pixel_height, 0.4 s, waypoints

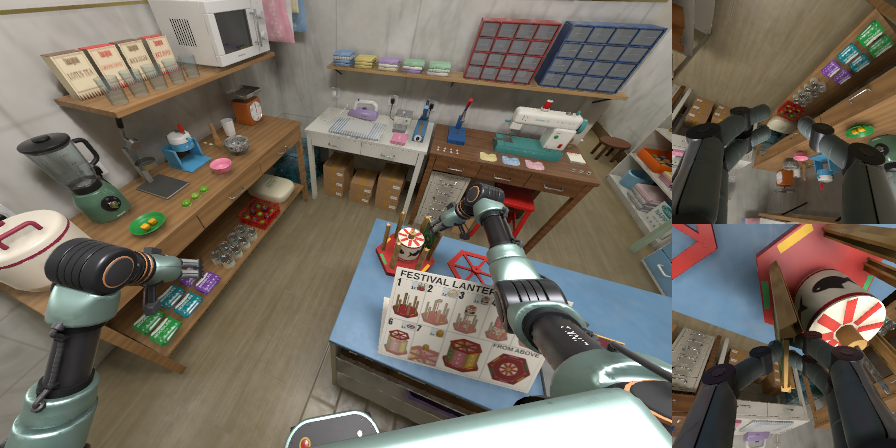R 366 638 569, -20 93 31, -95 -11 -28, 0, tips 0 -8 144, 12 7 146, -12 7 146. L -363 488 300, -7 87 49, -99 0 -15, 26, tips 0 22 145, 12 -21 147, -12 -20 146. Base. Camera 804, 0 73 69, 100 0 0

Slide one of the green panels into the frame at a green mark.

R434230162500500500504t500496500i500504500m500504500 L184271316t500500500i500499499m500500500 B500500500
